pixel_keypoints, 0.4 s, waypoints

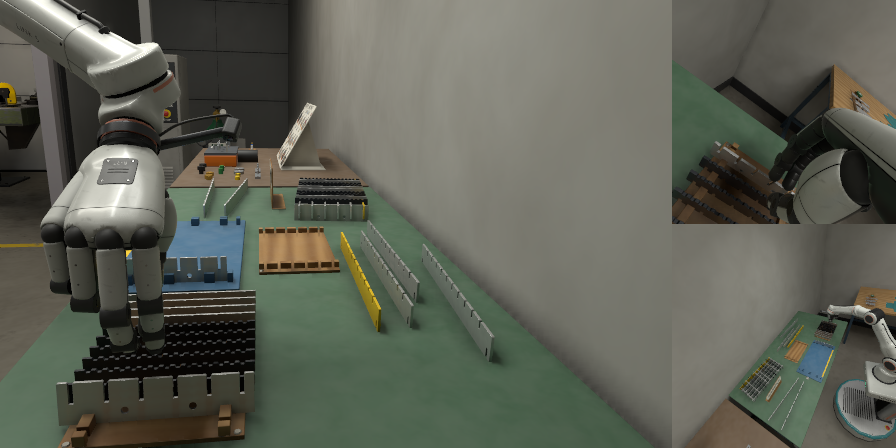R -202 110 531, -2 97 23, 15 23 -96, 12, tips 21 50 176, 34 83 178, 9 83 178, -14 57 93, -30 56 84. Base. Camera 344, 2 -96 -26

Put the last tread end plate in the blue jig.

R298518446311681443305701449t500500500i500499500m500499500l500500500
